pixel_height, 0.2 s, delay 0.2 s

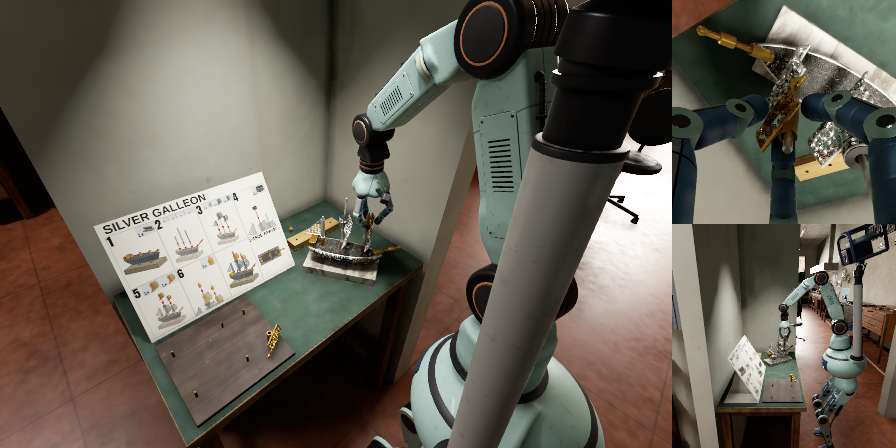R 115 512 717, 7 100 -2, -97 7 23, 26, tips 0 -20 146, 19 11 146, -18 10 146. Base. Camera 705, 3 60 80, 100 -5 0

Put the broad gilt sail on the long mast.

R369208224500502501499t500499501i499499501m500501501
